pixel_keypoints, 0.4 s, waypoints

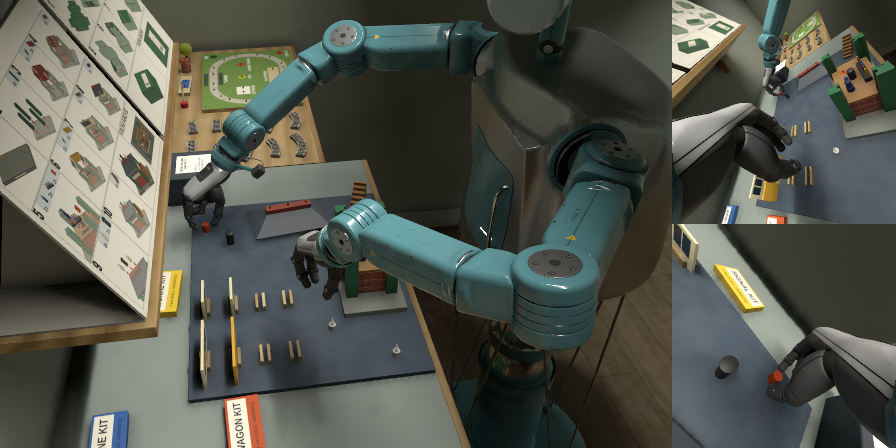R -283 -2 1492, -2 81 58, -91 22 -34, 14, tips 15 27 124, 16 67 125, 6 43 74. L -27 100 1129, -3 78 63, 62 51 -60, 25, tips 15 -27 124, 22 -67 125, 5 -67 126. Base. Camera 915, -1 -80 -60

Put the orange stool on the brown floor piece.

R364427500375496499364499501t500505500i500495500m500500500 L484505500492602499473577501t500500500i500500500m500500500
